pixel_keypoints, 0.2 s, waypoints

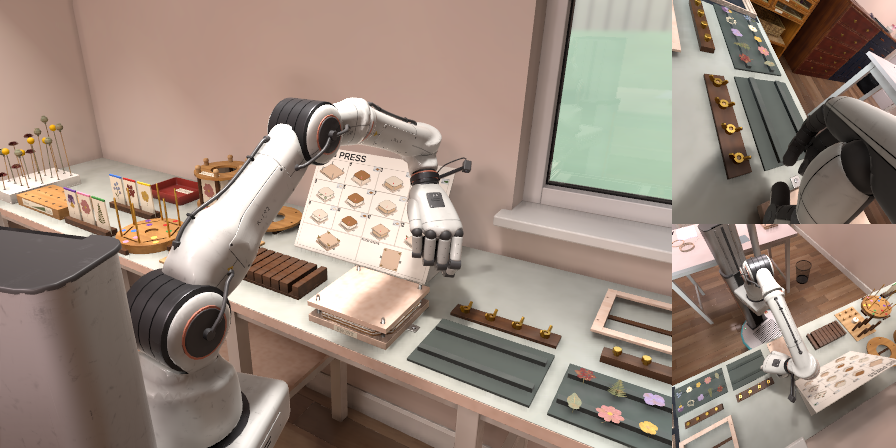R 234 105 1180, 1 92 39, 16 38 -91, 12, tips 24 43 154, 25 91 157, 9 62 105, -14 57 94, -30 55 85. Base. Camera 664, -2 -92 -39

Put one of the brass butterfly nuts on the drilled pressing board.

R607495500600564497604572502t500500500i500500500m500500500r500500500l500500500 B491459500
